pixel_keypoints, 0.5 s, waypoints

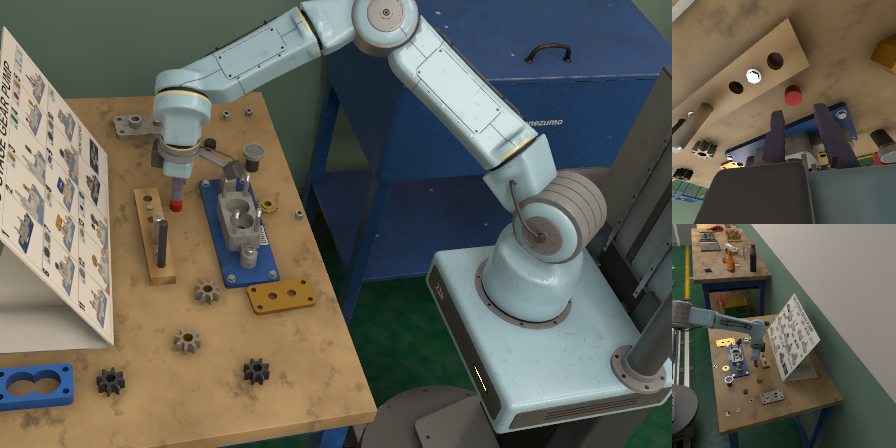R -264 -54 1460, -17 70 69, 5 -70 72, 31. Camera 1071, 17 -70 -69

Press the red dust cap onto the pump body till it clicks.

R343378505337475505342444504
